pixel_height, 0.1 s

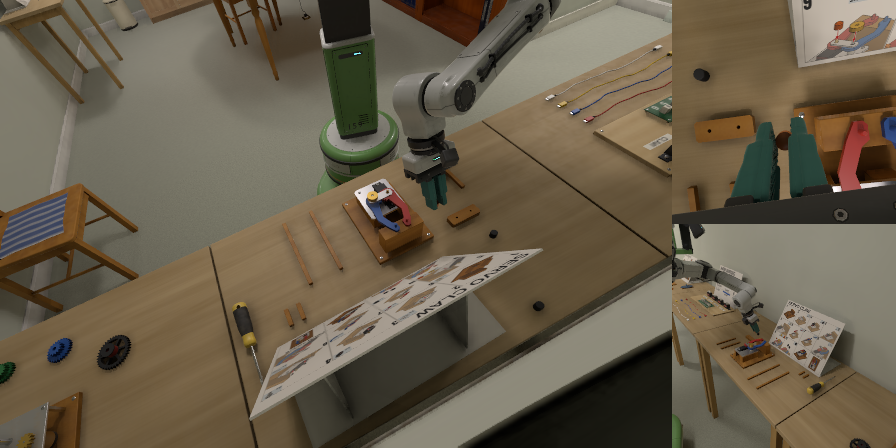R 138 535 417, 17 92 -35, -89 -1 -46, 14. Base. Camera 648, -13 81 57, 99 15 0

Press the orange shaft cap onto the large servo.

R413188126501501499486 B500500500
